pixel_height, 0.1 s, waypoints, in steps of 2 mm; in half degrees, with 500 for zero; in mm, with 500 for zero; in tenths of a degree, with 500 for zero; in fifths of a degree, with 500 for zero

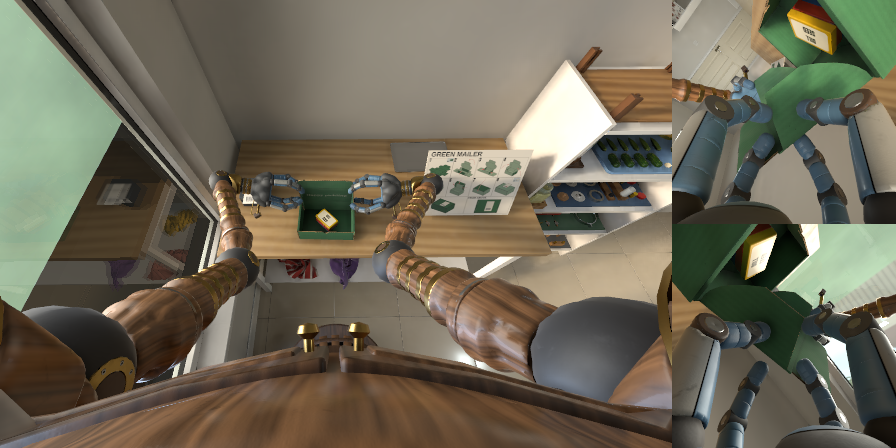R 75 850 576, -94 32 6, -33 -94 -5, 51, tips 0 -35 178, 42 -1 180, 1 36 178, -43 0 181. L -145 850 579, 94 33 3, -33 94 6, 44, tips 0 33 177, 29 -3 177, 0 -30 177, -31 -1 177. Base. Head -1 62. Camera 1896, 0 88 47, 100 0 0

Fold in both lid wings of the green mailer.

R354200516518500500506t500496501i495501498m499501500r505500498 L299200516518500499506t500504502i502503501m500497501r499501501 B500501499 E501500
